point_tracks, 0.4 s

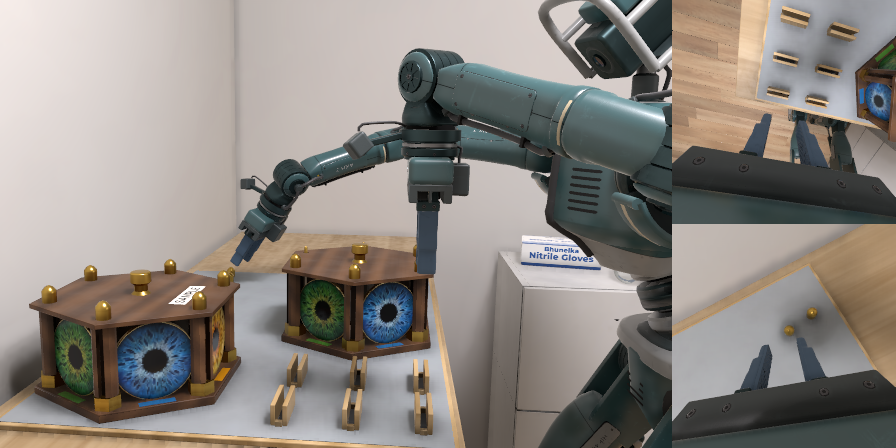R -200 70 1398, -52 78 33, 35 -15 92, 36. L 106 41 771, -1 99 16, 9 -16 98, 36. Base. Camera 373, 1 -99 -17
0: (269.0, 211.6, 1.358)
1: (234.8, 258.7, 1.372)
2: (247.5, 253.5, 1.423)
10: (428.4, 155.7, 0.752)
11: (423.9, 253.3, 0.798)
12: (425.8, 263.3, 0.744)
base: (0.000, 0.000, 0.000)

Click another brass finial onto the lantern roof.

0: (267.6, 212.8, 1.370)
1: (233.6, 259.4, 1.384)
2: (246.2, 254.2, 1.435)
10: (428.5, 155.7, 0.752)
11: (424.0, 253.3, 0.798)
12: (425.9, 263.4, 0.744)
